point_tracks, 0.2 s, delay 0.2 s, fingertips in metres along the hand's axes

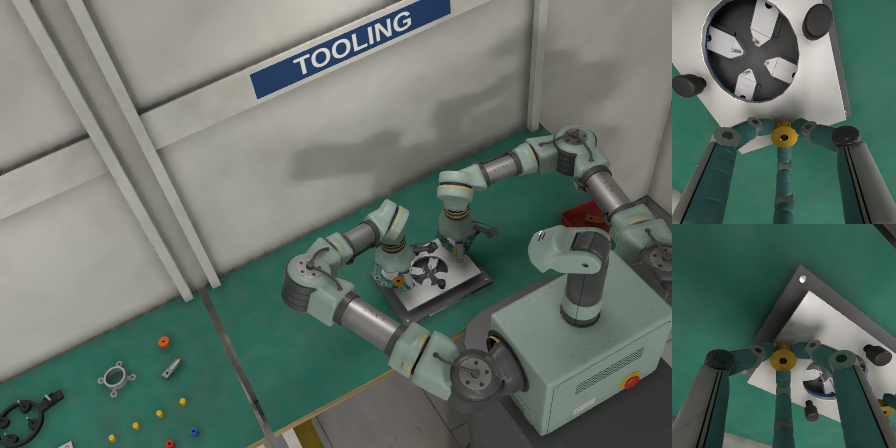R 308 66 1818, 16 63 76, -86 46 -21, 24, tips 0 -21 146, 17 9 146, -17 9 146. L 154 141 1787, 15 63 76, 56 58 -59, 24, tips 0 20 146, 16 -11 147, -18 -10 147. Base. Camera 1535, -16 -63 -76
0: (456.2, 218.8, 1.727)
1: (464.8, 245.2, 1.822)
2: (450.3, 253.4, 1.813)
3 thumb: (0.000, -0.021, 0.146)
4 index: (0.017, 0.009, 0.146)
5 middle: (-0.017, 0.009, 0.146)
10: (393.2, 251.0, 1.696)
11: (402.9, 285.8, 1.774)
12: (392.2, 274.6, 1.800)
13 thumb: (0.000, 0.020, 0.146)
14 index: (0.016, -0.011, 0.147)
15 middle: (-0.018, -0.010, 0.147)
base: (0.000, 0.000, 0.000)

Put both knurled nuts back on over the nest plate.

0: (456.3, 218.9, 1.727)
1: (465.9, 245.3, 1.822)
2: (449.3, 253.6, 1.813)
3 thumb: (0.000, -0.024, 0.146)
4 index: (0.020, 0.011, 0.146)
5 middle: (-0.019, 0.011, 0.146)
10: (393.1, 251.1, 1.696)
11: (403.1, 286.8, 1.773)
12: (392.0, 273.8, 1.802)
13 thumb: (0.000, 0.023, 0.147)
14 index: (0.019, -0.012, 0.147)
15 middle: (-0.020, -0.011, 0.147)
